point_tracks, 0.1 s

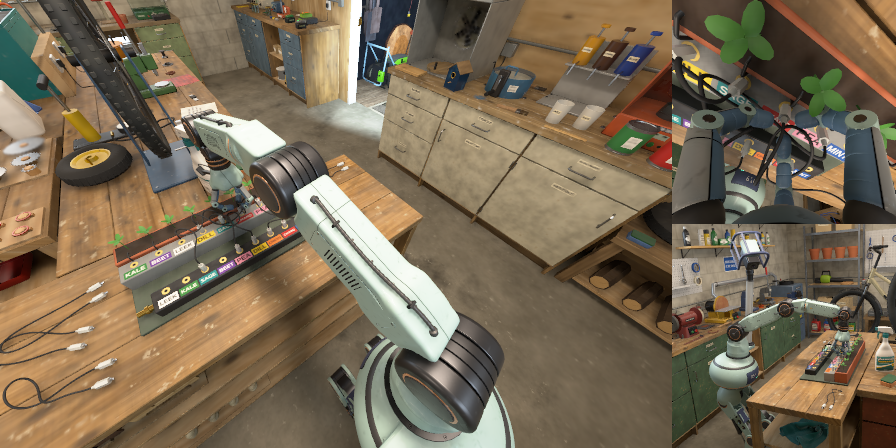R -318 -58 730, 3 71 71, 77 -47 44, 26, tips 0 -21 133, 19 11 132, -18 10 132. Base. Camera 1510, 0 -63 -78
0: (223.6, 173.3, 0.646)
1: (230.5, 208.2, 0.720)
2: (244.2, 202.1, 0.741)
3: (0.000, -0.021, 0.133)
4: (0.019, 0.011, 0.132)
5: (-0.018, 0.010, 0.132)
base: (0.000, 0.000, 0.000)

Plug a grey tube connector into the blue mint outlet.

0: (220.2, 166.4, 0.627)
1: (227.7, 202.9, 0.701)
2: (241.7, 196.8, 0.722)
4: (0.019, 0.010, 0.132)
5: (-0.019, 0.011, 0.132)
